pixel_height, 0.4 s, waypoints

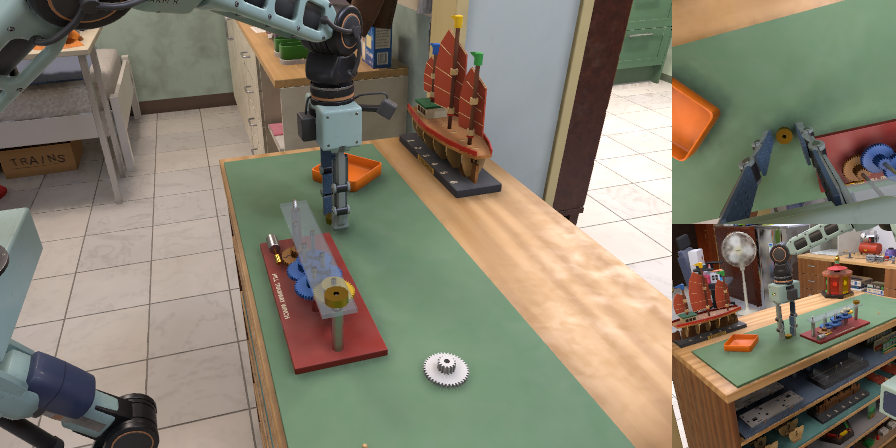R -12 430 770, 0 100 -1, 29 0 -96, 40. Base. Camera 465, -1 51 86, 100 2 0

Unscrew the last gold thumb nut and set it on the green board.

R334203044500500500502 B500500500
